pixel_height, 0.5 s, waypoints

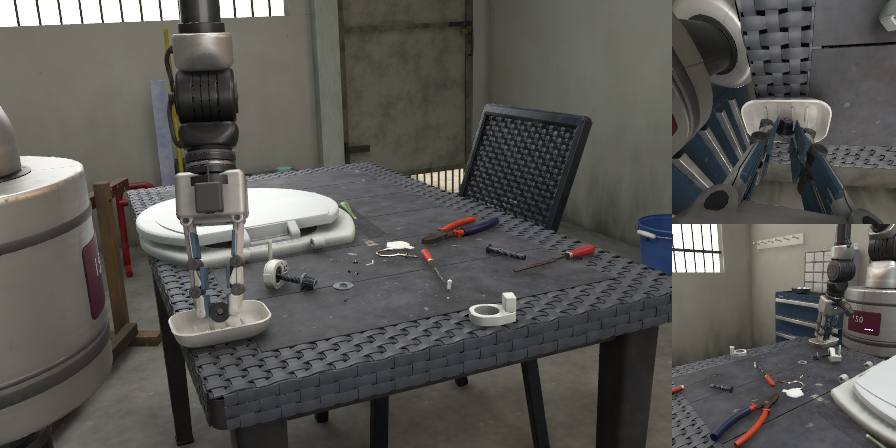R -161 308 781, 3 94 -34, 100 0 9, 25. Camera 356, -1 27 96, 100 5 0

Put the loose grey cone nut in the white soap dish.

R218307037500500500485
